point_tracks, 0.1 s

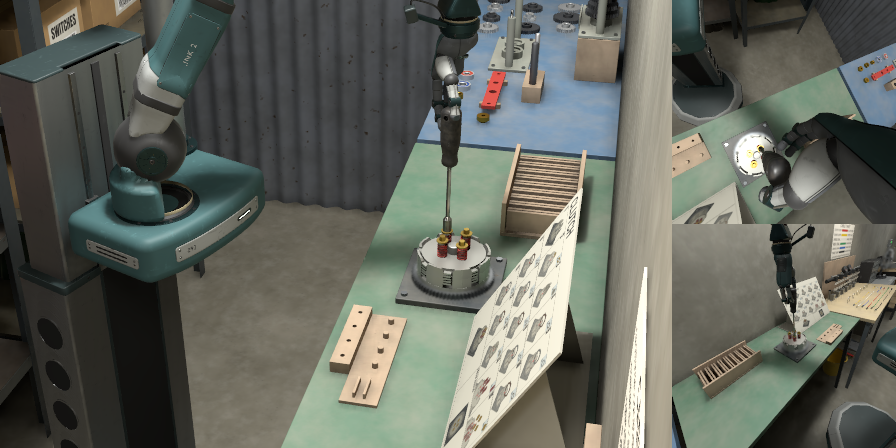R 187 -174 1756, 8 99 -12, -8 12 99, 54, tips 15 12 124, 24 81 125, 7 82 125. Base. Camera 1041, -2 -86 -50
0: (442.9, 44.8, 1.770)
1: (454.0, 111.1, 1.719)
2: (445.7, 121.2, 1.792)
3: (0.015, 0.012, 0.124)
4: (0.024, 0.081, 0.125)
5: (0.007, 0.082, 0.125)
base: (0.000, 0.000, 0.000)

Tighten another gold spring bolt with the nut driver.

0: (422.0, 48.8, 1.759)
1: (461.5, 110.4, 1.723)
2: (436.9, 123.5, 1.787)
3: (0.016, 0.012, 0.124)
4: (0.024, 0.080, 0.125)
